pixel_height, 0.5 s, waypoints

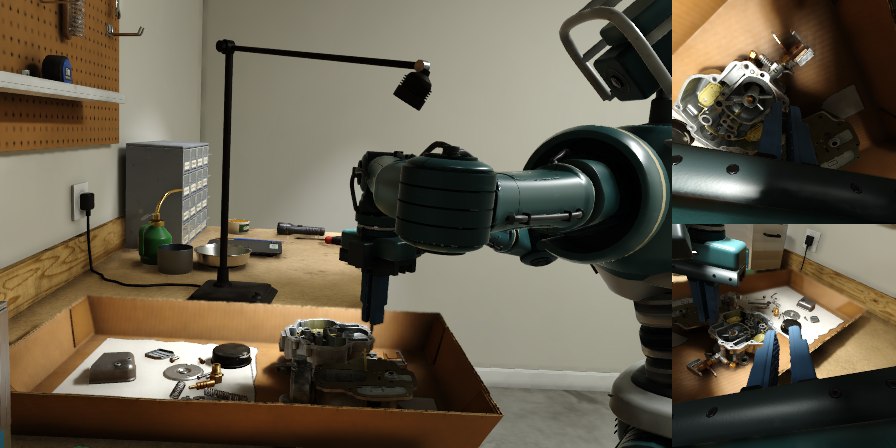R 68 192 1009, -71 21 -67, -69 -42 59, 12. L 70 265 840, 0 100 0, 68 0 -73, 6. Camera 368, 1 16 99, 100 -6 0

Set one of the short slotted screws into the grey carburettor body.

R367243176500501500500 L372317097500500500498
